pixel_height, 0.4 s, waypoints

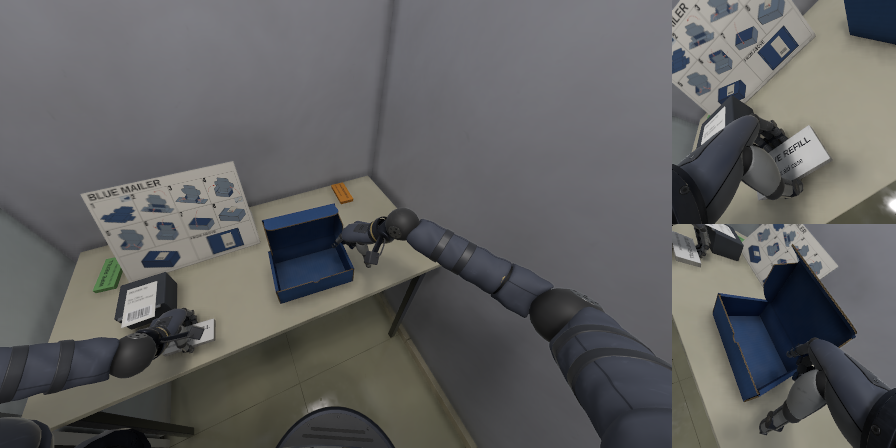R 43 579 424, -4 100 5, -83 -7 55, 72, tips 15 -12 123, 15 106 124, 6 44 74, -10 40 66, -21 39 60. L -399 690 237, 0 100 0, 31 0 -95, 57, tips 15 -6 125, 21 -78 125, 4 -78 125, -13 -77 122, -27 -86 110. Base. Camera 704, 0 73 69, 100 0 0

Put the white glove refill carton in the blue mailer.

R367241128511500502499t500501500i500500500m500500501r500500500l500500500 L190333013500500500483t500487499i500505500m500502500r501500500l500495499 B500500500
